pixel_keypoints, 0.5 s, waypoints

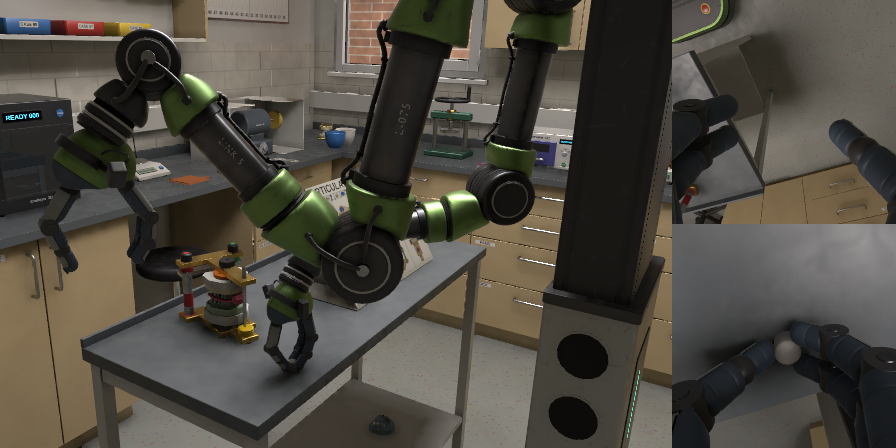R -83 252 1117, -1 95 30, 74 -20 64, 9, tips 0 -14 146, 12 13 147, -12 12 147. L -285 38 739, -2 96 29, -84 14 -52, 60, tips 0 39 145, 12 -38 146, -12 -38 147. Base. Camera 590, 2 -96 -29

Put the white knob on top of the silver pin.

R437526510435619511442613509t500505498i500497499m500495498 L260400500232552498304536502t500500500i500500500m500500500 B500500500
